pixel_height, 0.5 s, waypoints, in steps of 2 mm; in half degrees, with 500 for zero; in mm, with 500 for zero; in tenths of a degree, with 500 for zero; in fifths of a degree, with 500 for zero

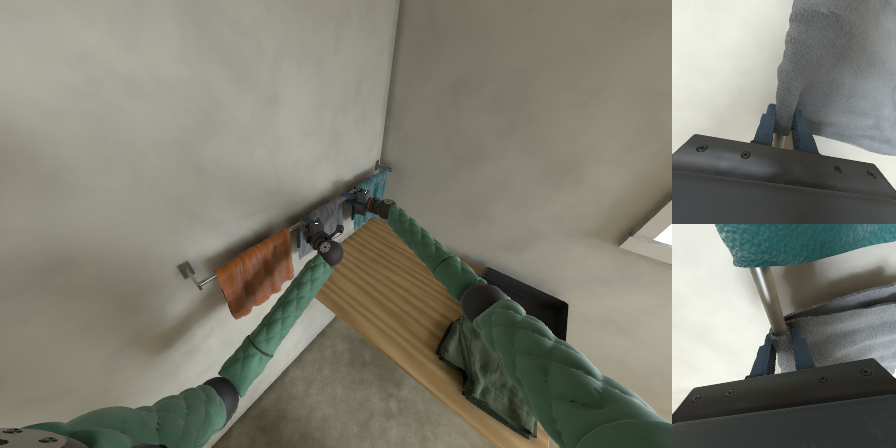R 35 536 893, -88 0 48, 0 100 0, 22. L -120 536 713, -49 0 87, 0 100 0, 22. Base. Head 9 37. Camera 1706, 0 61 79, 100 0 0

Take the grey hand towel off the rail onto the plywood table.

R345197585500500500497 L307221585500500500498 B500500500
